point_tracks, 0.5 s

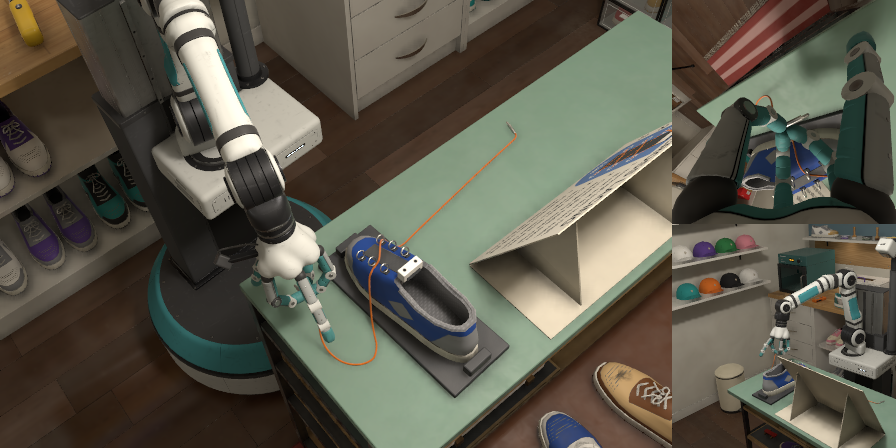R -49 116 1175, 26 71 65, 72 -59 36, 2, tips 0 -8 133, 97 -32 141, 6 9 134, -6 5 133, -93 -31 143. Base. Camera 1114, -8 -58 -81
0: (282.5, 243.4, 1.097)
1: (300.0, 298.9, 1.171)
2: (310.1, 290.3, 1.179)
3: (0.000, -0.008, 0.133)
4: (0.097, -0.032, 0.141)
5: (0.006, 0.009, 0.134)
6: (-0.006, 0.005, 0.133)
7: (-0.093, -0.031, 0.143)
base: (0.000, 0.000, 0.000)

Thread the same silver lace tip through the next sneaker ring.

0: (320.1, 205.9, 1.115)
1: (345.6, 268.7, 1.168)
2: (354.6, 261.3, 1.175)
3: (0.000, -0.005, 0.131)
4: (0.097, -0.031, 0.142)
5: (0.003, 0.004, 0.131)
6: (-0.003, 0.003, 0.130)
7: (-0.093, -0.031, 0.144)
